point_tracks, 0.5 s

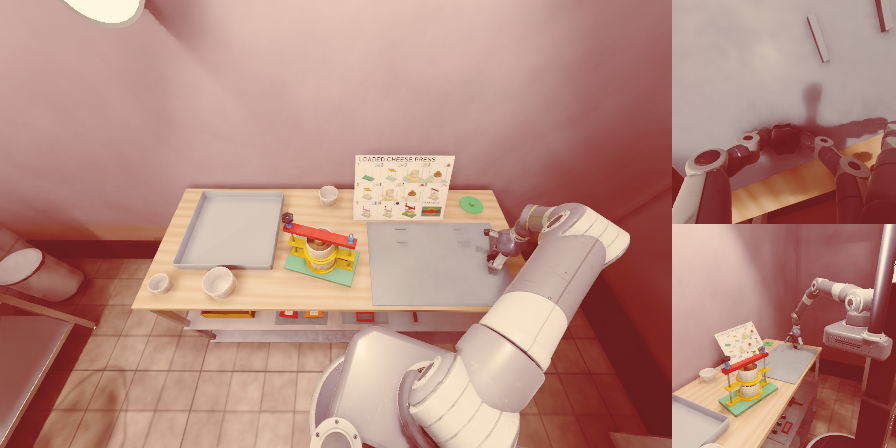R 658 143 1057, 1 57 82, 49 -71 50, 37, tips 0 -31 176, 30 124 157, 0 29 178, -30 125 157. Base. Head 19 55. Camera 982, 0 -57 -82
0: (508.5, 242.5, 0.959)
1: (491.3, 262.5, 1.043)
2: (493.8, 251.9, 1.071)
3: (0.000, -0.031, 0.176)
4: (0.030, 0.124, 0.157)
5: (0.000, 0.029, 0.178)
6: (-0.030, 0.125, 0.157)
base: (0.000, 0.000, 0.000)
head: (0.339, 0.966)

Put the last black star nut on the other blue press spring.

0: (508.3, 242.6, 0.960)
1: (491.5, 261.0, 1.049)
2: (493.2, 253.6, 1.068)
3: (0.000, -0.010, 0.167)
4: (0.030, 0.110, 0.169)
5: (0.000, -0.007, 0.163)
6: (-0.030, 0.110, 0.169)
